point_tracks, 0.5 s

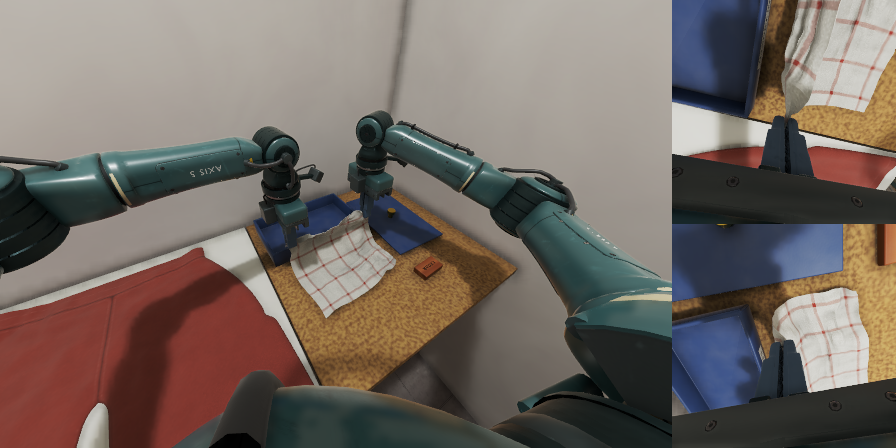R 77 -32 588, -1 77 64, 54 54 -64, 2. L -101 37 500, -1 76 65, 54 55 -63, 2. Base. Head -17 40. Camera 1271, 0 -77 -64
0: (369.3, 168.5, 0.511)
1: (361.9, 208.6, 0.595)
2: (367.2, 212.9, 0.581)
10: (282.2, 194.6, 0.422)
11: (291.7, 242.8, 0.493)
12: (287.6, 236.9, 0.507)
base: (0.000, 0.000, 0.000)
head: (-0.297, 0.698)

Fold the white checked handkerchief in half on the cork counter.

0: (365.0, 169.1, 0.526)
1: (358.4, 208.3, 0.610)
2: (364.0, 212.8, 0.594)
10: (280.0, 195.5, 0.437)
11: (290.1, 242.7, 0.507)
12: (285.8, 236.5, 0.522)
head: (-0.299, 0.699)
